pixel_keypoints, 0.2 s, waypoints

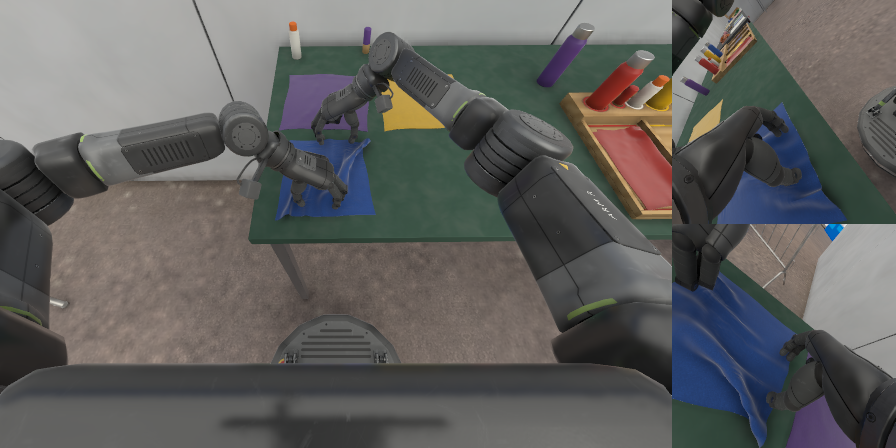R 1 -222 664, -2 47 88, -100 -2 -1, 61, tips 15 8 124, 24 85 125, 6 83 125, -10 41 66, -22 39 60. L -38 -50 571, 3 47 88, -100 1 3, 60, tips 15 -8 125, 23 -83 125, 6 -84 125, -10 -40 66, -21 -39 59. Base. Head 0 57. Camera 1314, 0 -47 -89

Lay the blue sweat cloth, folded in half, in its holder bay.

R500311503511374502487372503t500511500i500489500m500495500r500500499l500500500 L478412505469466504498466504t500490500i500505500m500506500l500500500 B500500500
